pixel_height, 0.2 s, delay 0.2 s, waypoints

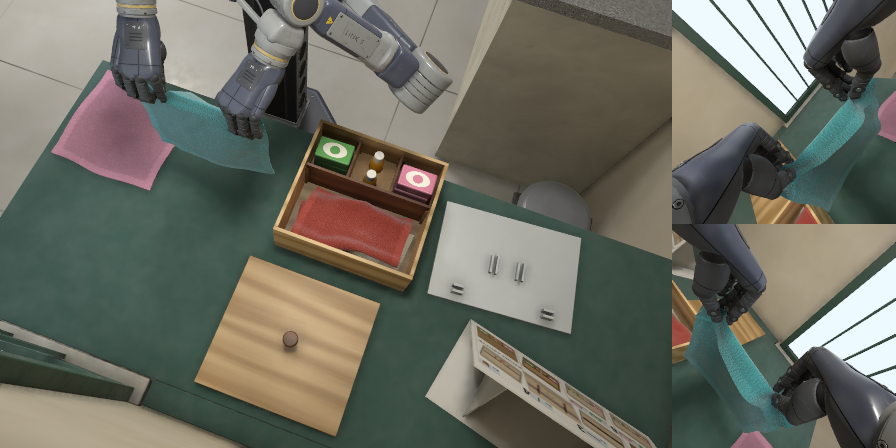R -256 802 542, -3 100 -9, 1 -9 -100, 0, tips 17 34 124, 21 50 126, 4 47 125, -13 47 121, -27 49 109. L -109 802 489, -4 100 -9, 63 9 77, 0, tips 18 -38 123, 22 -54 127, 3 -48 126, -12 -47 122, -27 -49 109. Base. Camera 1130, 6 93 36, 100 -7 0

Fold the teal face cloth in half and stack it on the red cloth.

R158093327501500500501t503534482i497478489m501490494r500500500 L242123327500501500500t502467483i496524489m502511494r500499500l500499500 B500500500
